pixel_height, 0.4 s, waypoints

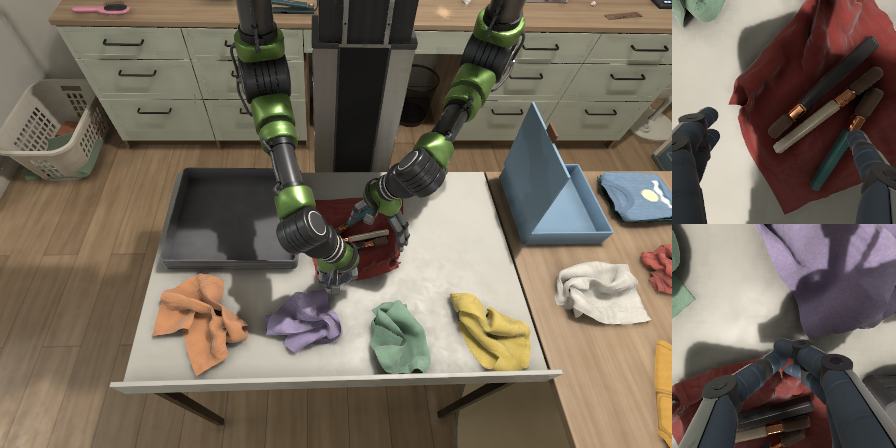R 27 834 390, 0 100 0, -100 0 -3, 0, tips 0 -5 145, 12 -1 146, -12 5 147. L 127 792 508, 1 99 -13, -83 8 54, 126, tips 0 72 146, 12 -71 146, -12 -71 147. Base. Camera 868, 3 83 55, 100 -3 0

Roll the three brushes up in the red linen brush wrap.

R335280034t500517491i500488494m500485493 L370225074500538497499t500500500i500500501m500500500 B500500500
